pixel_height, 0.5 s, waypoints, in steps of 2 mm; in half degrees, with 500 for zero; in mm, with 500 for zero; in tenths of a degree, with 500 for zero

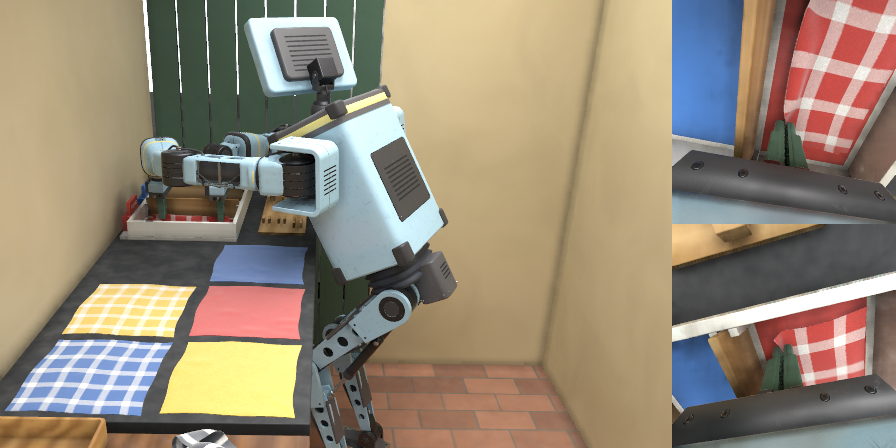R -352 739 1936, 2 100 -1, 2 -1 -100, 2. L -541 734 1934, -1 100 2, 0 2 -100, 2. Base. Camera 1569, 1 36 93, 100 -3 0

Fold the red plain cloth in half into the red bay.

R220215416500500500514 L162212419499500499514 B500500500
